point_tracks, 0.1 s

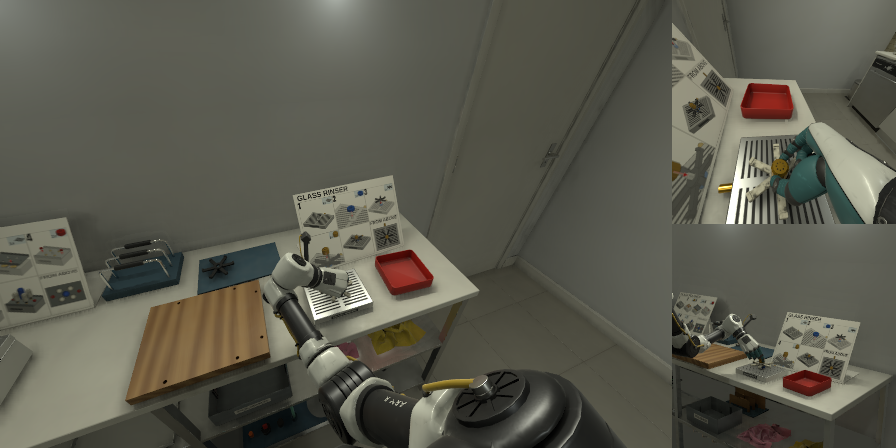R 1 189 806, 4 41 91, 100 6 -8, 11, tips 16 28 124, 15 64 126, 6 44 68, -10 40 61, -21 40 55. Base. Head -36 36. Camera 705, 0 -81 -59
0: (333.5, 273.1, 0.697)
1: (330.6, 281.1, 0.808)
2: (340.2, 281.9, 0.805)
3: (0.016, 0.028, 0.124)
4: (0.015, 0.064, 0.126)
5: (0.006, 0.044, 0.068)
6: (-0.010, 0.040, 0.061)
7: (-0.021, 0.040, 0.055)
base: (0.000, 0.000, 0.000)
head: (-0.622, 0.627)

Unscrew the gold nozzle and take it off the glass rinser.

0: (343.3, 269.9, 0.703)
1: (332.8, 282.1, 0.804)
2: (338.5, 280.2, 0.810)
3: (0.017, 0.046, 0.118)
4: (0.019, 0.044, 0.118)
5: (0.006, 0.044, 0.066)
6: (-0.010, 0.040, 0.060)
7: (-0.021, 0.040, 0.054)
head: (-0.620, 0.626)
